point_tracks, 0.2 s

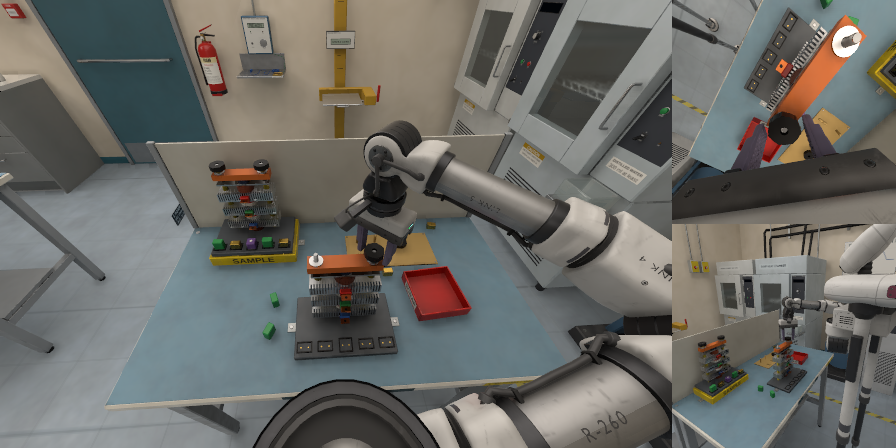R 79 56 504, -1 73 68, -78 -43 45, 50. Base. Camera 644, 0 -72 -69
0: (381.6, 204.8, 0.422)
1: (388.5, 259.1, 0.488)
2: (359.3, 242.4, 0.520)
base: (0.000, 0.000, 0.000)

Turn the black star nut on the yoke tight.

0: (381.4, 205.1, 0.422)
1: (390.8, 252.9, 0.500)
2: (356.4, 248.1, 0.509)
